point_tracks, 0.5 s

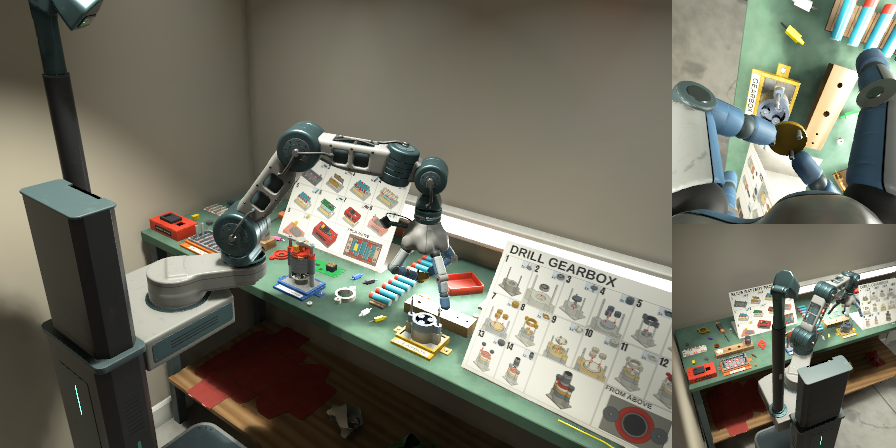R 199 135 1267, -2 91 41, 93 -14 35, 28, tips 0 -23 127, 103 0 153, 0 24 127, -103 0 153. Base. Camera 791, 1 -91 -41
0: (424.8, 234.5, 1.217)
1: (411.2, 282.8, 1.258)
2: (429.3, 279.2, 1.275)
3: (0.000, -0.023, 0.127)
4: (0.103, 0.000, 0.153)
5: (0.000, 0.024, 0.127)
6: (-0.103, 0.000, 0.153)
base: (0.000, 0.000, 0.000)

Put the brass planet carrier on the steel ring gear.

0: (431.3, 253.6, 1.206)
1: (420.6, 301.0, 1.250)
2: (433.2, 298.3, 1.261)
3: (0.000, -0.022, 0.126)
4: (0.102, 0.000, 0.153)
5: (0.000, 0.021, 0.125)
